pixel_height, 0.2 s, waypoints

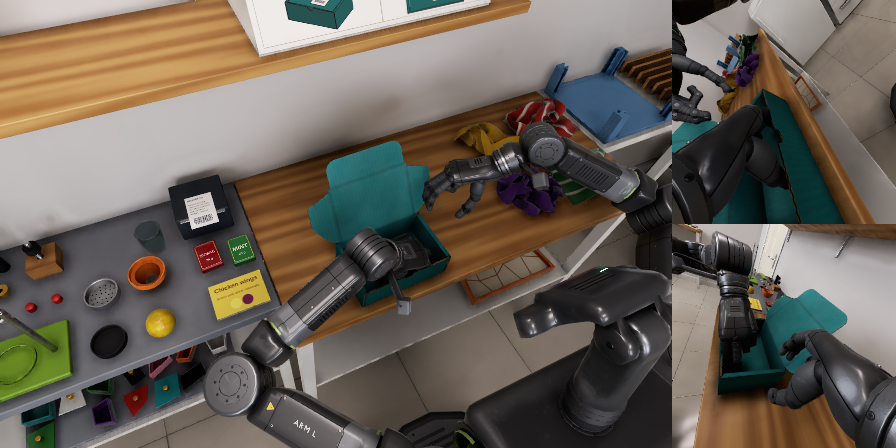R 245 715 567, -31 93 -22, -95 -29 13, 56, tips 15 12 124, 24 82 125, 6 82 125, -10 40 66, -22 39 60. L 157 816 464, -7 98 21, -90 3 -43, 76, tips 13 0 124, 23 -92 125, 6 -92 125, -10 -41 66, -22 -39 60. Base. Camera 833, 1 81 59, 100 -1 0

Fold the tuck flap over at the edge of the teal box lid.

R443199126488517507504t500498500i500500500m500501500r500500499l500500500 L399276003498500499499t502499500i501499500m500500500r500500500l500500499 B500500500
